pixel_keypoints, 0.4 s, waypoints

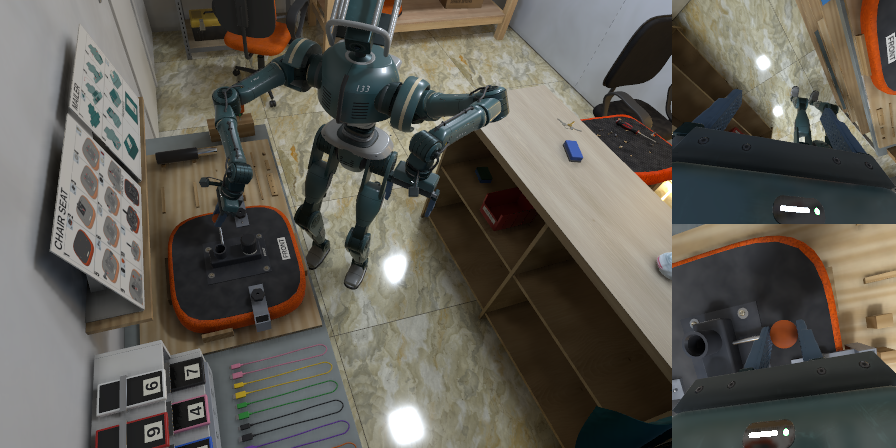R -389 -19 1421, -48 64 60, -28 -76 58, 34. L 200 -58 1204, -7 62 78, -88 -41 24, 110. Base. Camera 1277, 7 -62 -78

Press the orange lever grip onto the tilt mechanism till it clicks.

R395458509383498515382491502 L580422500 B500500500
